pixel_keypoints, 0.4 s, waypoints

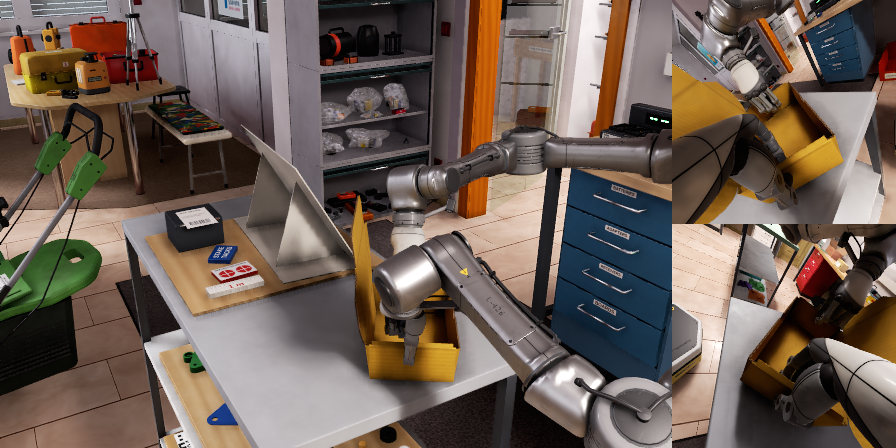R 161 151 1311, 4 85 52, -11 52 -85, 4, tips 17 41 131, 25 60 132, 6 61 132, -11 61 130. L 125 222 1105, 3 91 41, -4 41 -91, 3, tips 17 -35 123, 20 -60 123, 7 -49 68, -11 -46 60. Base. Camera 692, -2 -92 -39

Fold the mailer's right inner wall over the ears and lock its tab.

R579534513577609502577615505t503532484i498486494m500495498r500496499 L573600498572698495571683500t500504499i499496499m500500500r500500501 B500500500
